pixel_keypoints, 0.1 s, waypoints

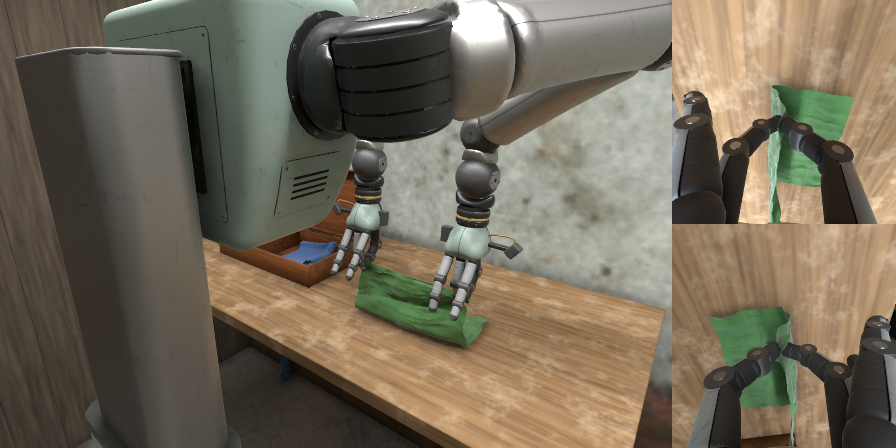R 249 140 824, -2 96 28, -66 19 -72, 0, tips 0 -12 143, 23 87 142, 0 4 143, -23 77 145. L 69 90 982, -1 96 28, 66 -20 72, 0, tips 0 5 144, 23 -84 143, 0 -7 149, -23 -89 140. Base. Camera 520, -2 -95 -32

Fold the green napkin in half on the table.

R638521534635601535630606536t500517492i500501499m500480488r500501499 L539485528540554530535558530t500480488i500494497m500536476r500500500 B500499500
